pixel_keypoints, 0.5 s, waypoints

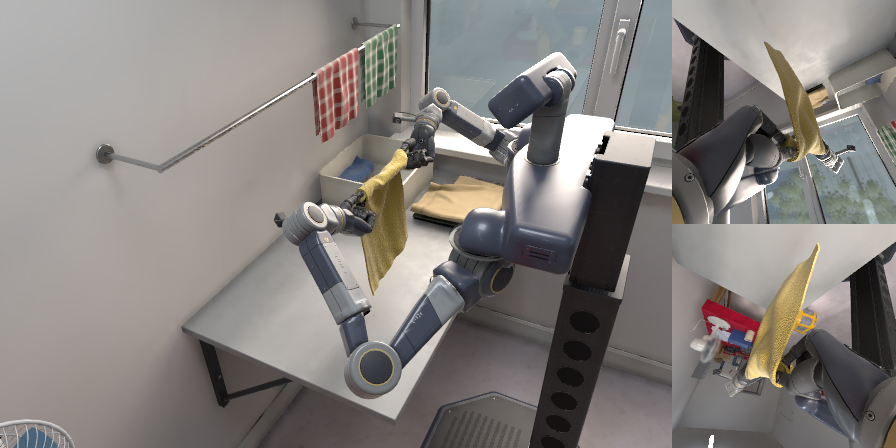R 166 -165 1381, -55 32 -77, 15 95 28, 0, tips 17 39 124, 17 54 125, 6 45 63, -10 43 56, -22 42 51. L 60 -57 1234, 44 -68 59, -37 -73 -57, 0, tips 19 -38 126, 16 -53 126, 7 -45 63, -10 -43 56, -22 -42 51. Base. Camera 1808, -7 -83 -56

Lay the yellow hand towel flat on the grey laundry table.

R581391505566403501563413503t499509496i502491497m500500500r500500500l501499501 L500519506526462501526471504t497484494i502514495m500500501r500500500l500500500 B500500500
